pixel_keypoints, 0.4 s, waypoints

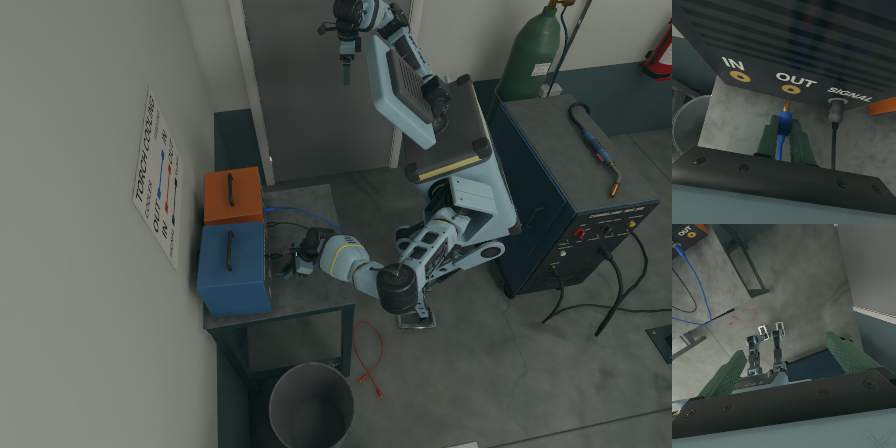R 37 -522 1405, 0 60 80, 3 -80 60, 110. L -161 158 1349, -56 55 62, -12 -80 59, 17. Base. Camera 2049, -1 -60 -80

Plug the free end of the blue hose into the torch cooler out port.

R510220499510288500510255500 L468543500449566496449573503 B500500500
